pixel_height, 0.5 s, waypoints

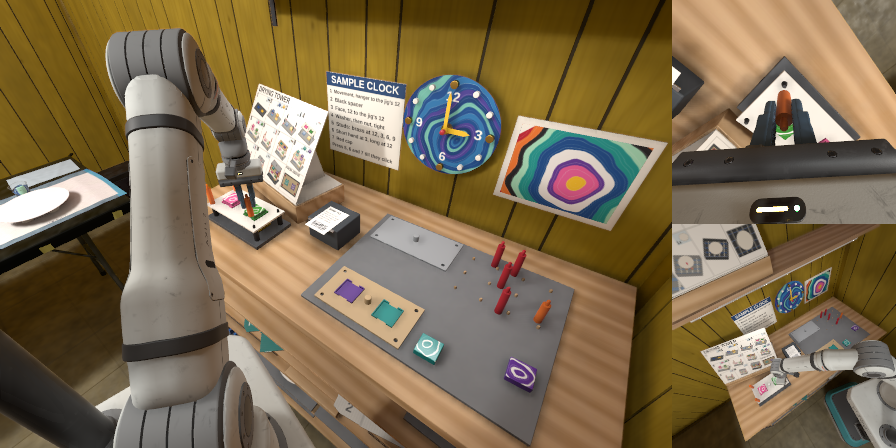R -267 505 737, 0 100 0, -98 0 -19, 16. Camera 660, -2 63 78, 100 4 0

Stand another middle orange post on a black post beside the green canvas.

R249210126500500500484
